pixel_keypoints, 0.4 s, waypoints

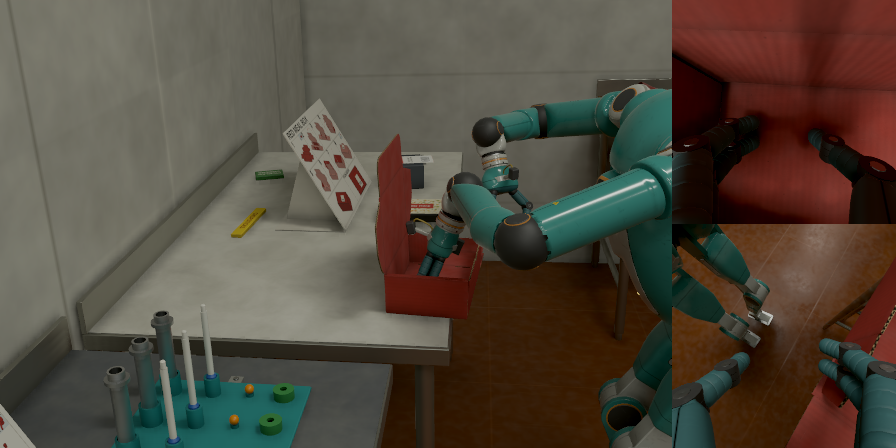R 403 12 1835, 20 97 -13, -93 14 -35, 70, tips 0 -44 145, 12 43 146, -12 43 146. L 182 135 1682, -34 87 36, 25 -29 93, 49, tips 0 33 145, 12 -33 146, -12 -33 147. Base. Camera 1548, -5 -93 -35

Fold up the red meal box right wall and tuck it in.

R644435497664509508629514507t500500500i500500500m500500500 L605528503586592505581612498t500511502i500500500m500495501 B500500500
